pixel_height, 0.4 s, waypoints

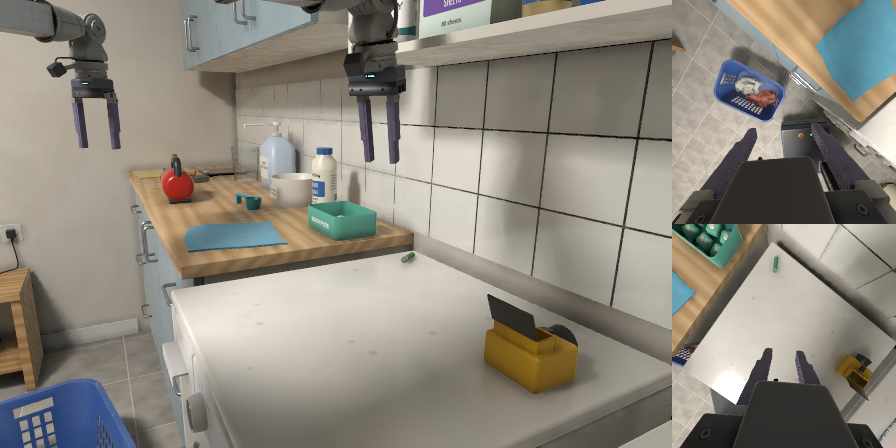R 75 75 764, 11 98 17, 86 0 -51, 34. L -532 80 1054, 0 100 0, 95 0 -31, 80. Camera 339, 0 24 97, 100 0 0

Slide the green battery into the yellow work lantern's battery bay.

R379215161 L104188156
